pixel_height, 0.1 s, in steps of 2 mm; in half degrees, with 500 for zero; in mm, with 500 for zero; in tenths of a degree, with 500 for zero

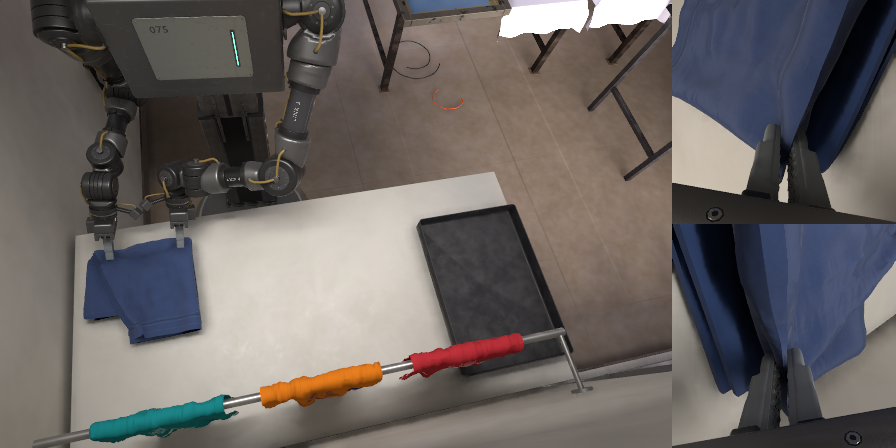R -562 1218 423, -5 76 -64, 29 -60 -74, 8. L -371 1218 464, -5 77 -64, -29 60 74, 8. Base. Camera 2089, 6 91 40, 100 -7 0

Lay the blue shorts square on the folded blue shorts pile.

R110252434500500500497 L180241434500500501497
